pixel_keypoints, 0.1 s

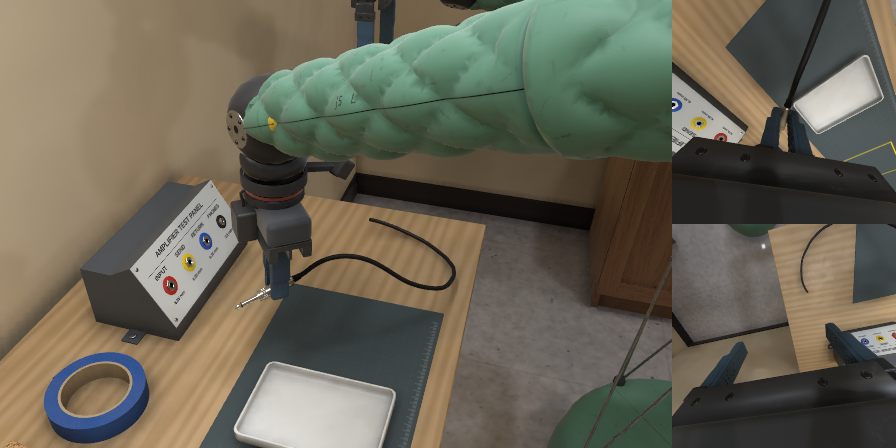R 59 -253 923, 1 81 58, -30 56 -78, 110. L -69 69 743, -3 83 56, 37 53 -76, 12. Camera 601, -1 -82 -58

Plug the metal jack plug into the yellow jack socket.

R542123500550216500528262500 L420433524429568531428552519
